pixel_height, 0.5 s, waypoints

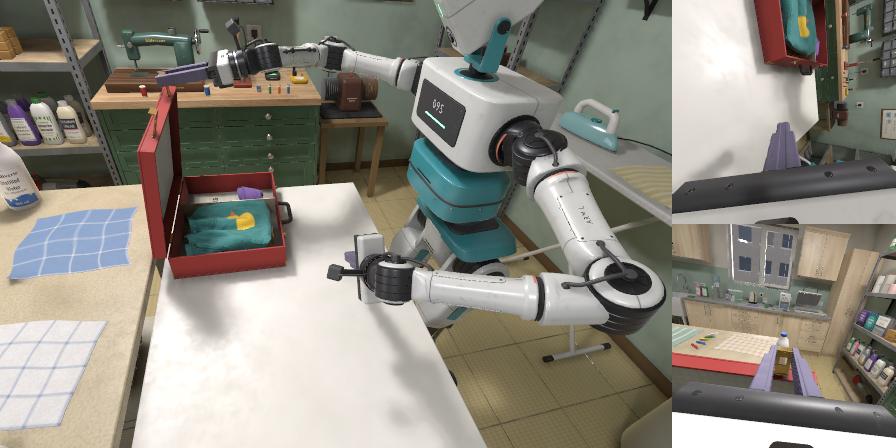R -398 293 881, -96 19 -23, -23 0 97, 26. L 75 572 586, -19 58 79, -13 -82 56, 0. Base. Camera 681, 4 63 78, 100 -7 0

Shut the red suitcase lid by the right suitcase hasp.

R234102324501500494497 L350256109500500500501
